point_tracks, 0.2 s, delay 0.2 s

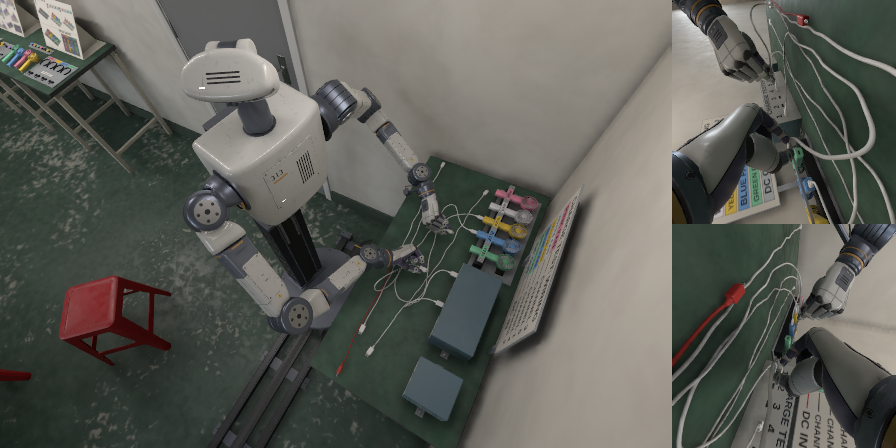R 294 151 1202, 76 61 22, 53 -78 33, 3, tips 15 34 124, 16 59 125, 6 45 62, -10 42 56, -22 41 51. L 399 20 1255, 79 59 17, 47 -77 43, 2, tips 14 -34 124, 16 -57 125, 6 -45 62, -10 -43 56, -22 -42 51. Base. Camera 1214, -11 -50 -86
0: (394.6, 245.9, 1.176)
1: (418.3, 269.1, 1.198)
2: (421.2, 263.8, 1.206)
3: (0.015, 0.034, 0.124)
4: (0.016, 0.059, 0.125)
5: (0.006, 0.045, 0.062)
6: (-0.010, 0.042, 0.056)
7: (-0.022, 0.041, 0.051)
10: (420.4, 208.9, 1.234)
11: (446.2, 226.2, 1.260)
12: (444.1, 230.9, 1.250)
13: (0.014, -0.034, 0.124)
14: (0.016, -0.057, 0.125)
15: (0.006, -0.045, 0.062)
16: (-0.010, -0.043, 0.056)
17: (-0.022, -0.042, 0.051)
base: (0.000, 0.000, 0.000)

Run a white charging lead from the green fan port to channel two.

0: (410.3, 257.5, 1.168)
1: (435.0, 278.7, 1.193)
2: (437.1, 273.7, 1.200)
3: (0.018, 0.060, 0.114)
4: (0.021, 0.034, 0.114)
7: (-0.021, 0.041, 0.051)
10: (431.0, 217.4, 1.237)
11: (455.5, 237.0, 1.259)
12: (453.2, 241.1, 1.250)
13: (0.016, -0.046, 0.121)
14: (0.018, -0.045, 0.121)
15: (0.006, -0.045, 0.063)
17: (-0.021, -0.041, 0.051)
